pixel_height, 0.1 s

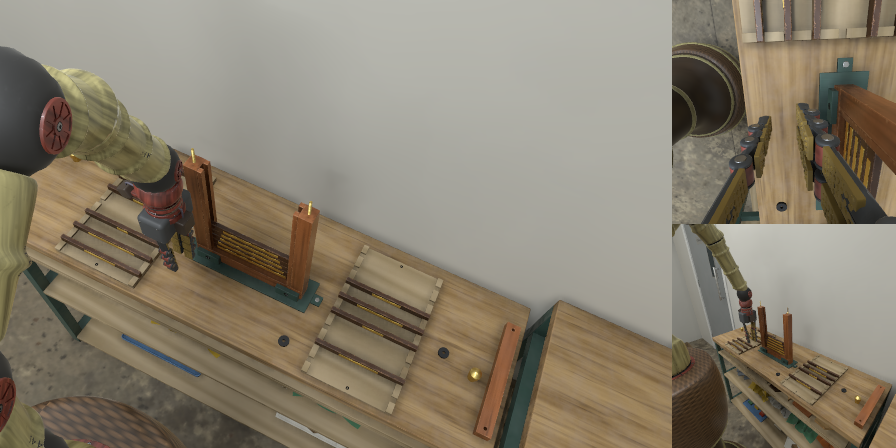R -202 973 545, 1 100 0, 42 0 91, 27. Base. Camera 1103, 10 83 55, 99 -12 0

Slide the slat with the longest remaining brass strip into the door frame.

R155247109501500501500 B500500500
